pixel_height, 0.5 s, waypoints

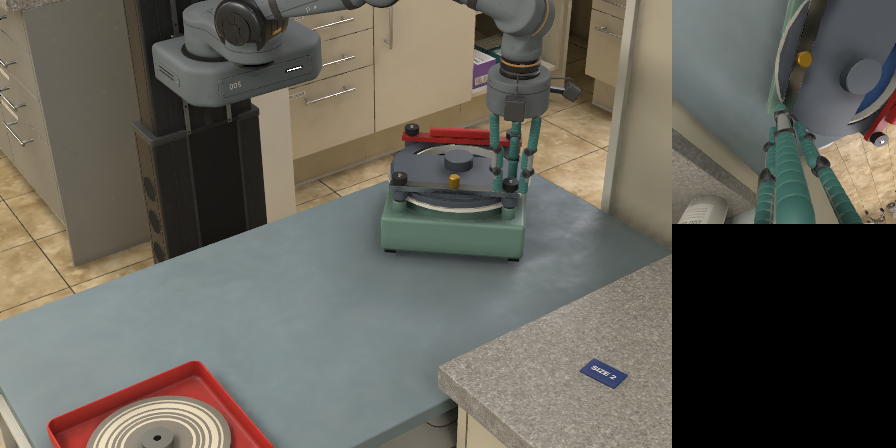R 271 845 1480, -1 100 0, -73 -1 69, 34. Base. Camera 993, -2 53 85, 100 3 0

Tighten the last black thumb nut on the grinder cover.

R510179149501363500500
